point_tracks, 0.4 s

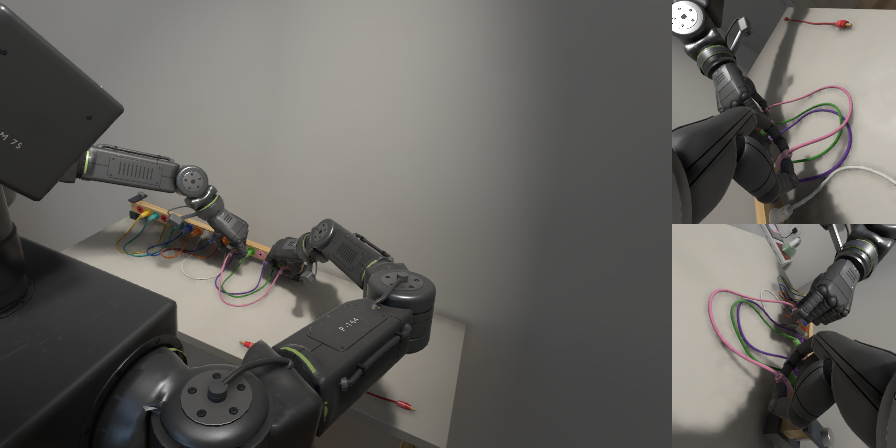R -128 112 994, -18 65 74, -88 -44 18, 2, tips 15 28 90, 16 47 92, 5 37 53, -8 36 47, -18 35 43. L -241 73 990, -10 73 67, -94 -28 17, 1, tips 14 -29 90, 18 -47 92, 6 -38 53, -8 -36 47, -18 -35 43. Base. Camera 647, 16 -85 -50
0: (285.0, 238.7, 0.906)
1: (284.2, 273.0, 0.992)
2: (276.3, 268.7, 0.996)
3: (0.015, 0.028, 0.090)
4: (0.016, 0.047, 0.092)
5: (0.005, 0.037, 0.053)
6: (-0.008, 0.036, 0.047)
7: (-0.018, 0.035, 0.043)
10: (228.0, 216.0, 0.910)
11: (227.7, 253.0, 0.992)
12: (235.9, 255.6, 0.989)
13: (0.014, -0.029, 0.090)
14: (0.018, -0.047, 0.092)
15: (0.006, -0.038, 0.053)
16: (-0.008, -0.036, 0.047)
17: (-0.018, -0.035, 0.043)
base: (0.000, 0.000, 0.000)

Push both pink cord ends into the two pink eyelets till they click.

0: (286.1, 239.5, 0.909)
1: (284.0, 272.9, 0.997)
2: (276.6, 269.0, 0.999)
3: (0.016, 0.032, 0.088)
4: (0.016, 0.042, 0.089)
5: (0.005, 0.038, 0.053)
6: (-0.009, 0.036, 0.047)
10: (228.3, 216.4, 0.913)
11: (229.2, 253.1, 0.997)
12: (236.7, 255.8, 0.992)
13: (0.016, -0.033, 0.089)
14: (0.017, -0.042, 0.088)
17: (-0.018, -0.035, 0.044)
